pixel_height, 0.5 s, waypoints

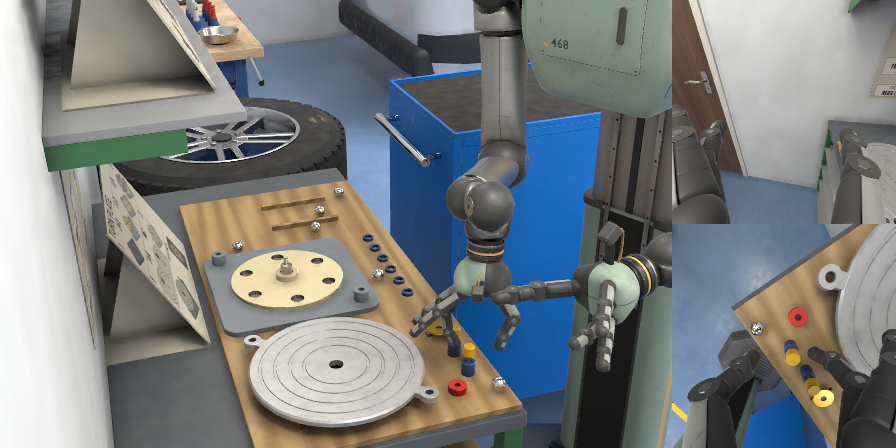R 206 821 1190, -7 99 -14, -98 -4 19, 55, tips 0 -37 145, 23 102 129, 0 35 146, -23 103 129. L 238 609 924, -88 7 -47, -46 10 88, 126, tips 0 76 145, 23 -102 129, 0 -74 147, -23 -102 129. Base. Camera 916, -2 45 89, 100 4 0

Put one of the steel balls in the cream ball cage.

R497367058500482500499t500500500i500500500m500500500r500500500 L539317307500500500500t500500500i500500499r500500499 B500500500
